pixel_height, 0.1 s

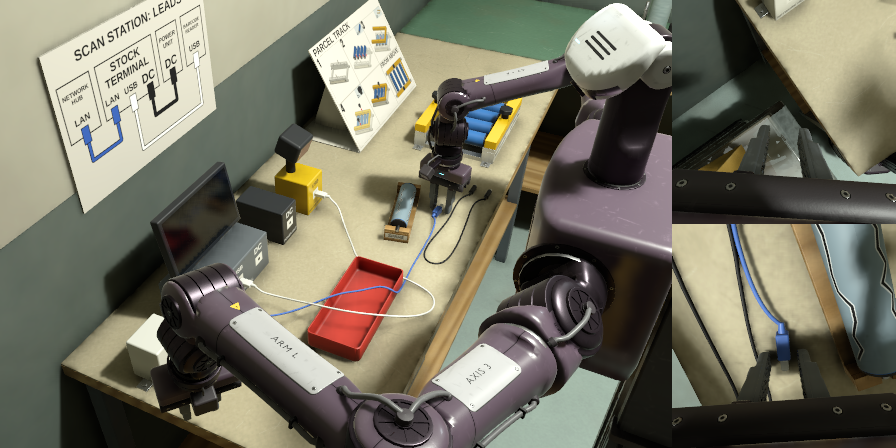R 253 999 1308, 0 100 0, -84 0 55, 29. L -195 832 610, -11 97 24, 91 0 41, 30. Base. Camera 1015, 0 63 78, 100 0 0

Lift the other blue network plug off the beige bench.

R440204016500500500471 L199405183500500500500 B500500500
